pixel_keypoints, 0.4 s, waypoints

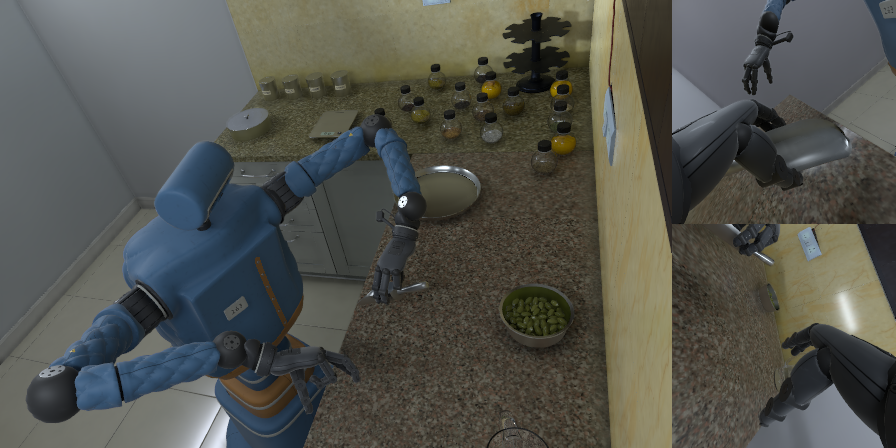R -11 337 1034, 58 81 12, 81 -59 2, 96, tips 17 -10 123, 29 104 124, 6 104 125, -13 40 66. L 132 168 1277, 5 91 41, 51 -38 77, 59, tips 16 -6 124, 27 -83 125, 6 -80 124, -13 -42 57. Camera 1900, -23 -75 -62

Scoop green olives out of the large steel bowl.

Rt500500500i500500500m500500500r500500500 L545515530559577505550590511t504467497i498521497m500518495r500499499
